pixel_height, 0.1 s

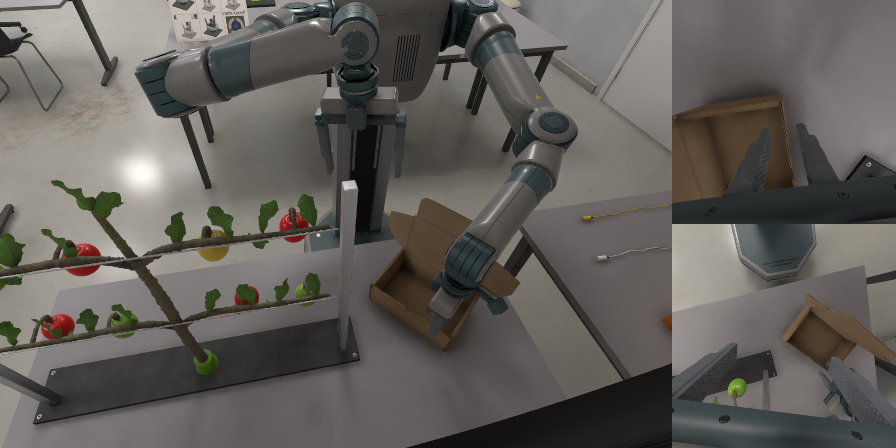R 60 466 566, 11 99 1, 98 -11 -19, 128. L 250 783 384, 0 100 0, -64 0 -77, 36. Camera 887, 1 75 66, 100 -1 0

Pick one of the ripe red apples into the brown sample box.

R351168431504543484500 L448315149499500499500
